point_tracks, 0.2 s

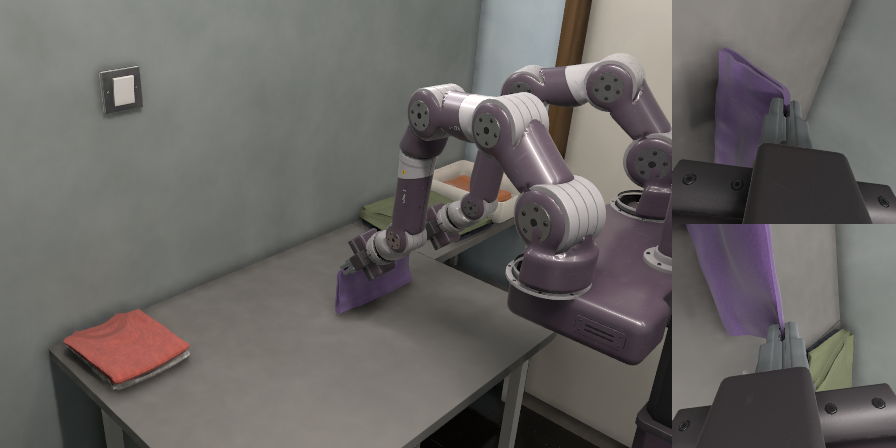R 181 42 1700, -59 38 71, -43 -89 12, 4. L 29 96 1567, -49 33 81, -47 -88 8, 4. Base. Camera 1667, 2 -90 -43
0: (445.0, 221.1, 1.615)
1: (412.4, 244.8, 1.699)
2: (407.9, 235.9, 1.702)
10: (377.1, 250.1, 1.470)
11: (345.5, 261.5, 1.568)
12: (350.6, 271.0, 1.566)
base: (0.000, 0.000, 0.000)

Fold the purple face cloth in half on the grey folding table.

0: (448.5, 228.8, 1.613)
1: (414.0, 248.5, 1.699)
2: (410.4, 240.2, 1.701)
10: (381.5, 258.6, 1.471)
11: (348.3, 267.0, 1.568)
12: (352.2, 275.1, 1.567)
